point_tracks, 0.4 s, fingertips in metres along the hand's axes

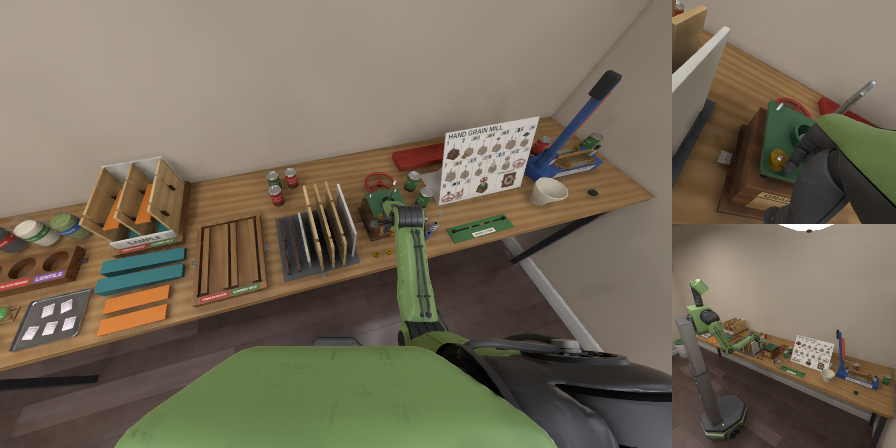R 174 -1 793, 0 53 85, 5 -85 52, 24, tips 15 22 124, 13 79 126, 6 43 74, -10 40 66. Base. Head 0 58. Camera 803, 0 -53 -85
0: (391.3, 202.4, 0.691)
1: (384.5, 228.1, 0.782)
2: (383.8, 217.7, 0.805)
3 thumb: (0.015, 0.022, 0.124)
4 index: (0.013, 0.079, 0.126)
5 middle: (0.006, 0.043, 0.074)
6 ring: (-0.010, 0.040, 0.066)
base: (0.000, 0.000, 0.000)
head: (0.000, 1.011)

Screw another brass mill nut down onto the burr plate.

0: (388.3, 200.6, 0.695)
1: (381.6, 225.8, 0.787)
2: (380.6, 217.0, 0.807)
4 index: (0.017, 0.065, 0.125)
5 middle: (0.006, 0.044, 0.074)
base: (0.000, 0.000, -0.005)
